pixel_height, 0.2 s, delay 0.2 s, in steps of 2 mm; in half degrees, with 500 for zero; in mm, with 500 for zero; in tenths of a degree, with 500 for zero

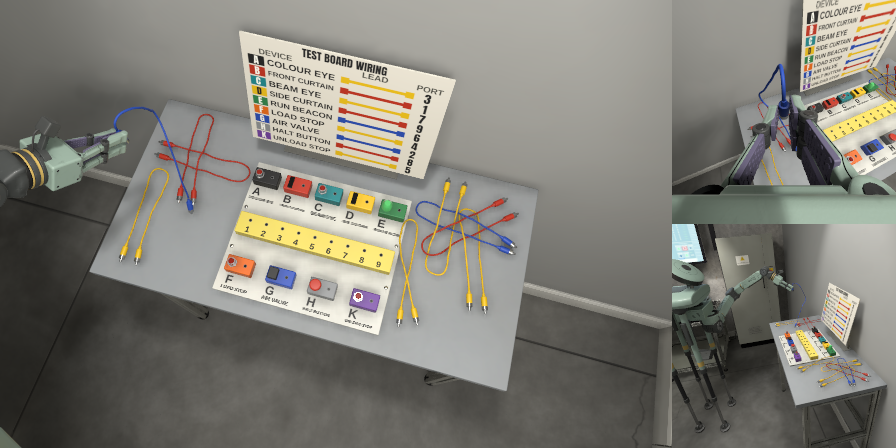R -416 816 461, 52 57 64, 78 0 -63, 13. Base. Camera 2020, -1 94 34, 100 1 0

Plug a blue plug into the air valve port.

R101122623505500496495
